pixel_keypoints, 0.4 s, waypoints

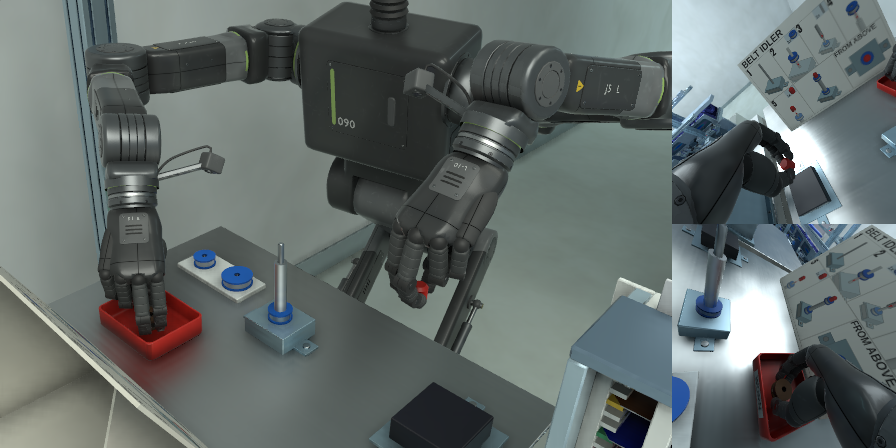R -235 115 928, -5 86 51, 20 51 -84, 25, tips 15 26 124, 24 65 125, 6 67 125, -10 43 56, -22 42 51. L 84 62 720, -5 87 50, 66 -35 67, 9, tips 15 -34 124, 24 -59 125, 7 -59 125, -10 -43 56, -22 -42 51. Camera 588, 5 -87 -49

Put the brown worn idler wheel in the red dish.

R309510500317611503317648496t500496500i500506500m500504500r500500503l500499504 L596431500588586496577598504t500489496i499506498m500506497r500500500l501500500
